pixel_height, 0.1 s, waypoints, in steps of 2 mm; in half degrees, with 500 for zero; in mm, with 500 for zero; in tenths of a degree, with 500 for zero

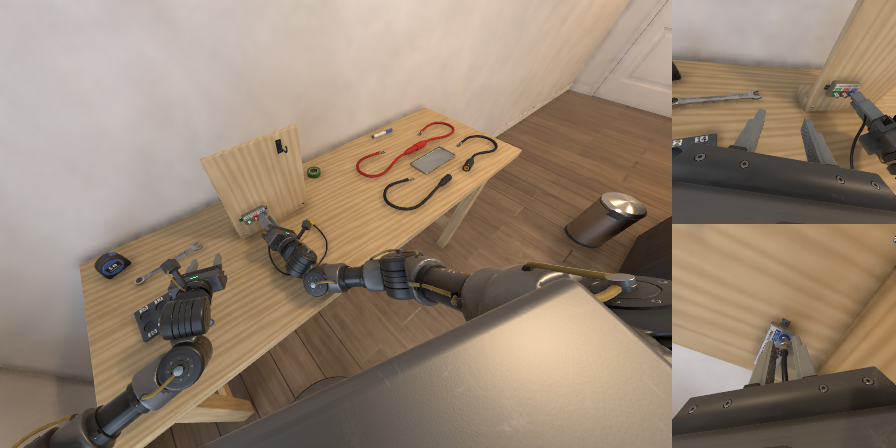R -231 599 514, -63 0 78, 48 78 39, 23. L -354 566 333, -29 42 86, 95 0 32, 50. Base. Camera 1534, 0 77 64, 100 0 0

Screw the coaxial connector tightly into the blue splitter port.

R266218467520500475497 L206260484500500500500 B500500500
